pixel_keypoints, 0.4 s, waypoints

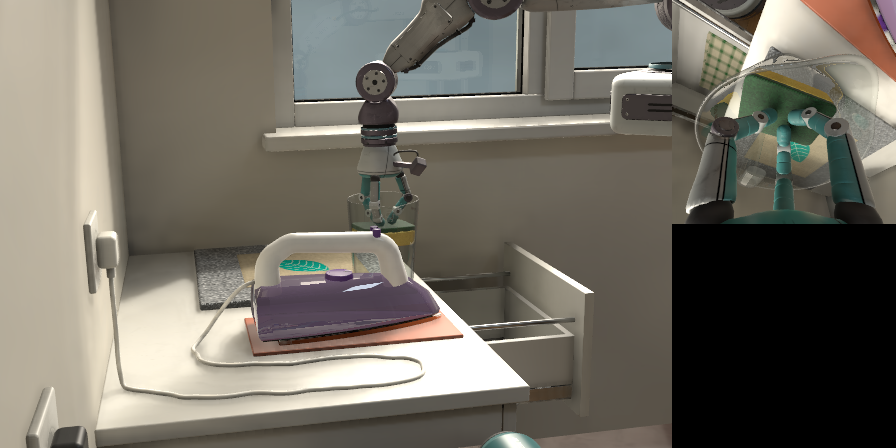R 77 -7 1417, 5 97 22, -98 9 -18, 12, tips 0 -15 120, 10 6 120, -10 6 119. Camera 1232, -2 -97 -22

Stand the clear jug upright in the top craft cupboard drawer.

R553339492565447494536447492t500493503i509505504m491505504
